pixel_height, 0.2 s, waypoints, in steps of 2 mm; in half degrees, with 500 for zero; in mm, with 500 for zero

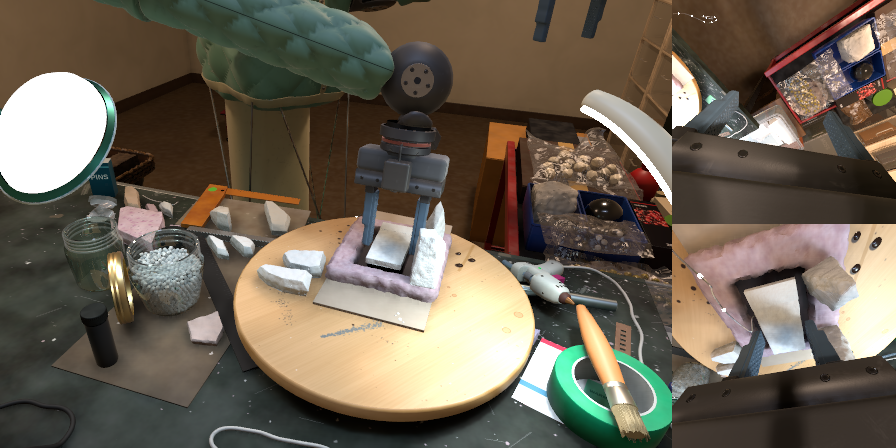R 86 345 546, -8 97 -21, 95 0 -32, 53. L 395 120 867, 0 100 0, 88 0 47, 110. Camera 1189, 2 51 86, 100 -3 0

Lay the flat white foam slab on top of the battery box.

R391224434500500500500 L565031535500500500500
